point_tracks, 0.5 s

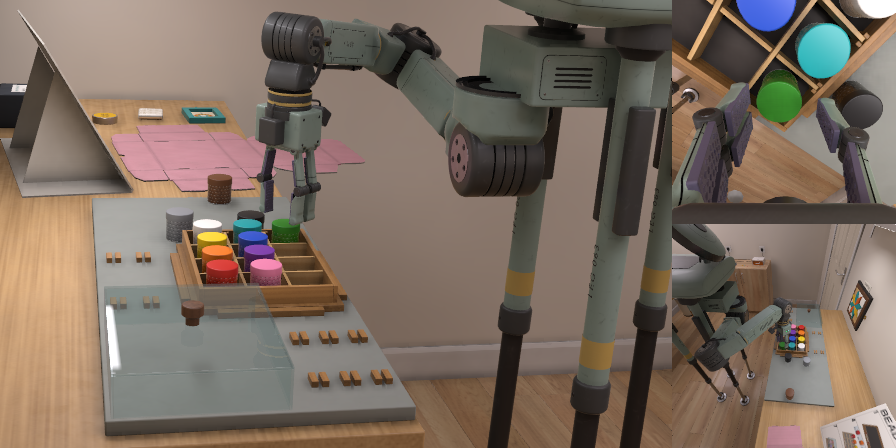R -76 -27 1642, -6 95 31, -78 -24 58, 56. Base. Camera 576, 6 -95 -30
0: (287.4, 124.6, 1.606)
1: (303.3, 210.6, 1.620)
2: (264.0, 198.7, 1.664)
base: (0.000, 0.000, 0.000)

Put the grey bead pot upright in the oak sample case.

0: (211.8, 100.8, 1.635)
1: (223.3, 186.3, 1.643)
2: (195.7, 173.8, 1.699)
